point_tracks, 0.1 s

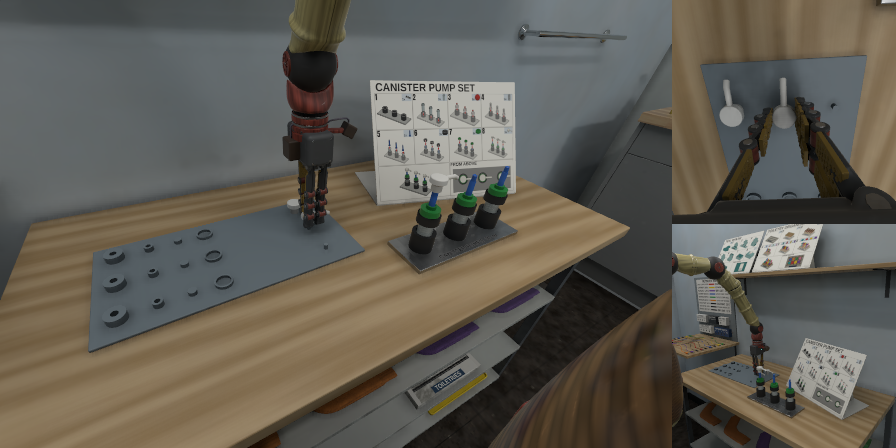R -56 -26 635, -6 81 58, 51 53 -68, 29. Base. Camera 397, 6 -82 -57
0: (308.7, 157.1, 0.565)
1: (303.1, 204.9, 0.652)
2: (313.7, 216.6, 0.619)
base: (0.000, 0.000, 0.000)

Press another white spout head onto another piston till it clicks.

0: (313.2, 137.9, 0.544)
1: (307.8, 191.1, 0.628)
2: (316.9, 200.3, 0.600)
